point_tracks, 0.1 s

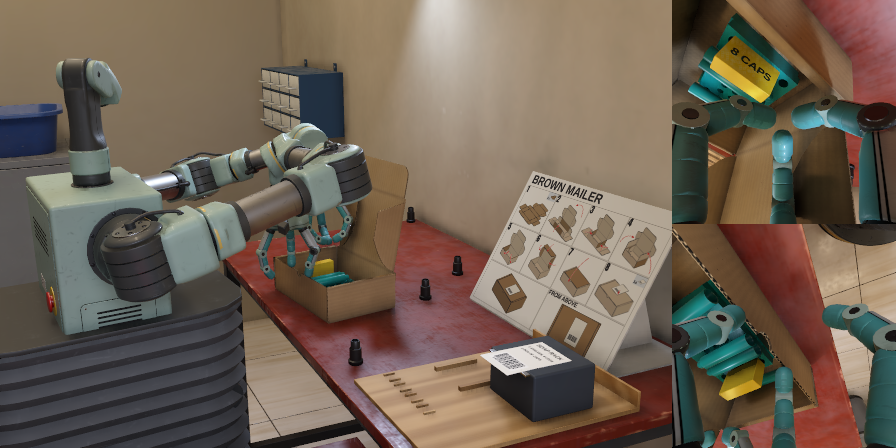R -96 92 1639, 5 96 28, -86 -10 50, 72, tips 0 -44 146, 38 22 147, -38 22 146. L -13 44 1774, 21 97 -7, -17 11 98, 15, tips 0 16 133, 14 -8 132, -13 -9 133. Base. Camera 604, -3 -96 -26
0: (285.3, 211.6, 1.605)
1: (307.7, 269.6, 1.617)
2: (271.3, 264.0, 1.662)
3: (0.000, -0.044, 0.146)
4: (0.038, 0.022, 0.147)
5: (-0.038, 0.022, 0.146)
10: (318.0, 191.2, 1.783)
11: (328.0, 243.3, 1.792)
12: (330.6, 241.9, 1.757)
13: (0.000, 0.016, 0.133)
14: (0.014, -0.008, 0.132)
15: (-0.013, -0.009, 0.133)
base: (0.000, 0.000, 0.000)

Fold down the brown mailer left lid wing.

0: (286.7, 218.4, 1.611)
1: (309.2, 277.0, 1.617)
2: (270.2, 270.6, 1.666)
3: (0.000, -0.045, 0.148)
5: (-0.045, 0.025, 0.148)
10: (318.7, 191.3, 1.785)
11: (328.6, 243.3, 1.793)
12: (331.2, 241.9, 1.758)
13: (0.000, 0.015, 0.133)
15: (-0.014, -0.009, 0.133)
